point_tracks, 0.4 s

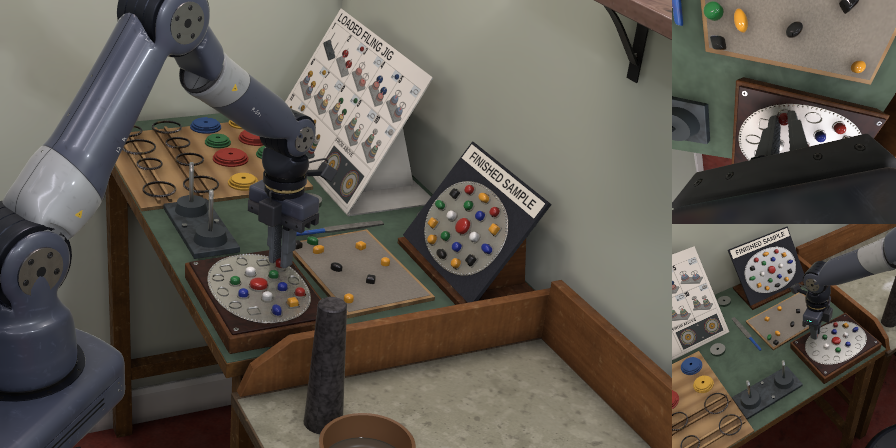R -91 54 1839, -7 88 46, 80 33 -50, 14. Camera 972, 7 -88 -47
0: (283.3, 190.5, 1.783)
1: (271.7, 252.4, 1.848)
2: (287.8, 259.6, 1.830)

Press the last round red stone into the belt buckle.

0: (282.9, 195.9, 1.788)
1: (274.6, 258.9, 1.848)
2: (284.1, 263.2, 1.838)
